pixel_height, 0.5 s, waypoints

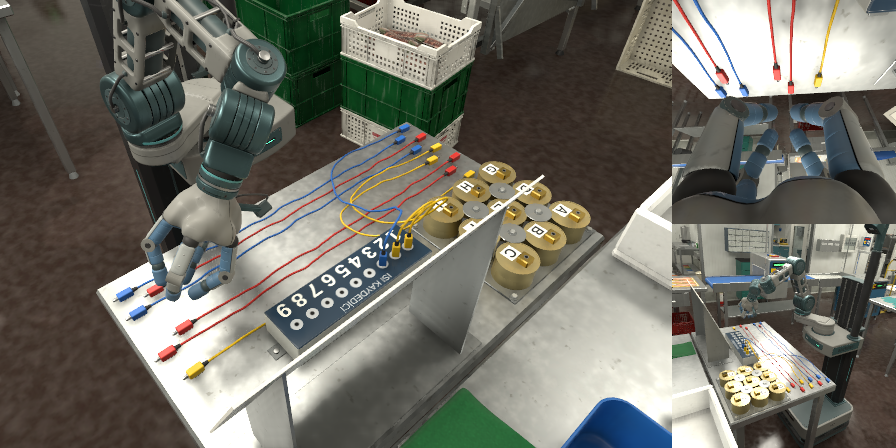R -235 597 476, -42 83 -36, -3 -41 -91, 30, tips 0 -24 157, 24 0 157, 0 25 157, -25 0 157. Base. Camera 717, 0 71 71, 100 1 0

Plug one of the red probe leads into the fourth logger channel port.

R170307067499496508501i500500499m500499500r500500500 B500500500
